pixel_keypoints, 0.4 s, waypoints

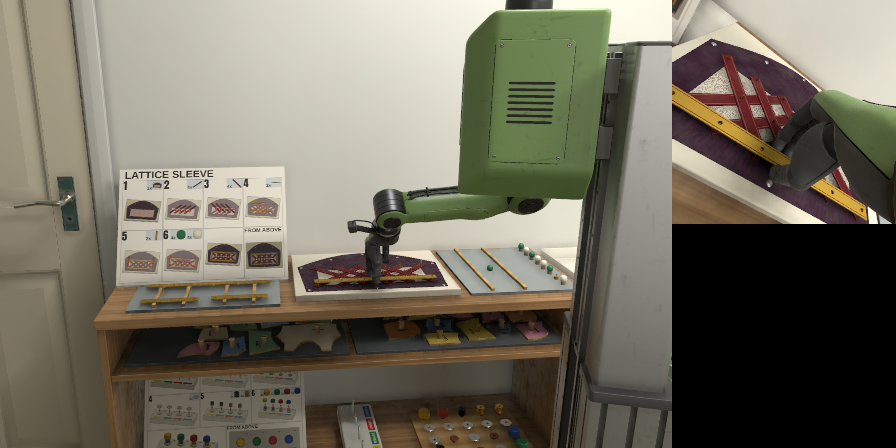R 93 124 1426, 2 96 29, -10 -29 95, 15, tips 14 30 124, 24 61 125, 7 61 125, -10 40 62. Base. Camera 548, 0 -96 -27

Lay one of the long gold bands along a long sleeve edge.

R538505500539581498537571502t500497500i500503500m500502500r500500500 B500500500
